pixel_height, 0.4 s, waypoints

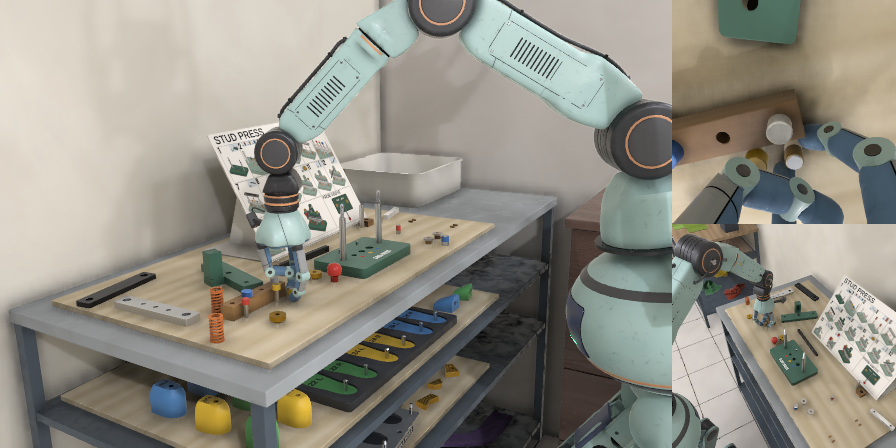R -100 413 1132, 0 100 1, 98 0 21, 30, tips 0 28 102, 18 10 147, -18 10 146. Base. Camera 441, -1 25 97, 100 3 0

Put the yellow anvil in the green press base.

R285290028500500500487t500500500i491495498m509495498
